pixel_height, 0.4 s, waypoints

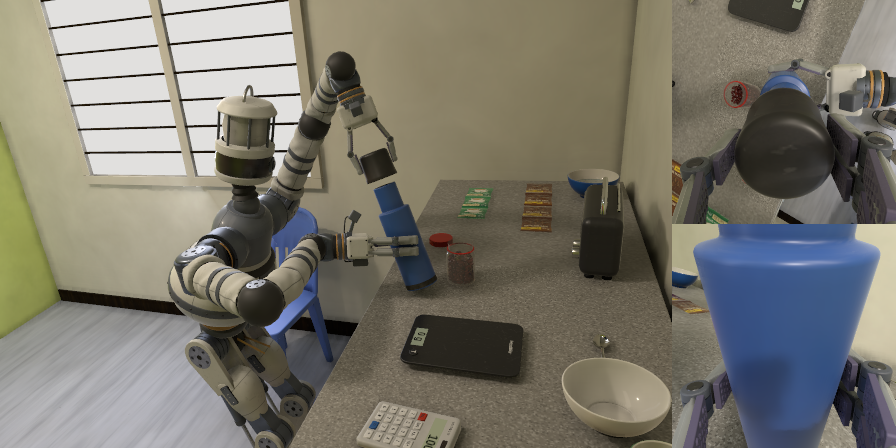R 118 539 1157, 100 5 0, 2 -30 -95, 72. L 58 349 1217, 27 93 -24, -96 27 -3, 72. Camera 655, -4 38 93, 99 10 0

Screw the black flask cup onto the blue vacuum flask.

R408242118500500500490 L375161306500501500490
